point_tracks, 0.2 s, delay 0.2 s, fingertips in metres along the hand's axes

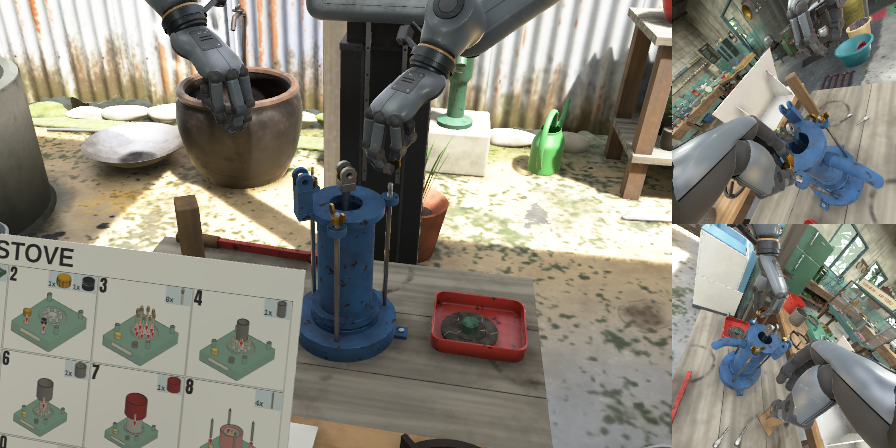R -162 -159 937, 1 86 52, 69 37 -62, 23, tips 17 27 124, 25 67 125, 6 67 124, -13 41 66. L 79 -94 915, 0 86 50, 74 -34 58, 8, tips 17 -36 123, 25 -62 124, 6 -59 124, -13 -42 57. Base. Camera 685, 0 -86 -51
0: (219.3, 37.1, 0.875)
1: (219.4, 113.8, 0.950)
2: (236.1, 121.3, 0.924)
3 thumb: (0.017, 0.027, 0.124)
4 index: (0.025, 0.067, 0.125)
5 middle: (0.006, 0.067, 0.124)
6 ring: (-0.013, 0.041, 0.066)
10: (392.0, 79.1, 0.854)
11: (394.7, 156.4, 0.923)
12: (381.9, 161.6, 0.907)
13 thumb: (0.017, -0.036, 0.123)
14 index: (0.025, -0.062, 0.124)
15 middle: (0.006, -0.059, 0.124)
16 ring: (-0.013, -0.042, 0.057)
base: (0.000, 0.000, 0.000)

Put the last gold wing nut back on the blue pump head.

0: (219.7, 37.1, 0.875)
1: (219.7, 113.8, 0.950)
2: (236.4, 121.3, 0.924)
4 index: (0.026, 0.066, 0.125)
5 middle: (0.006, 0.068, 0.125)
10: (392.3, 84.8, 0.859)
11: (392.6, 162.2, 0.924)
12: (383.4, 166.0, 0.913)
13 thumb: (0.018, -0.053, 0.116)
14 index: (0.024, -0.051, 0.121)
15 middle: (0.006, -0.050, 0.120)
base: (0.000, 0.000, 0.001)
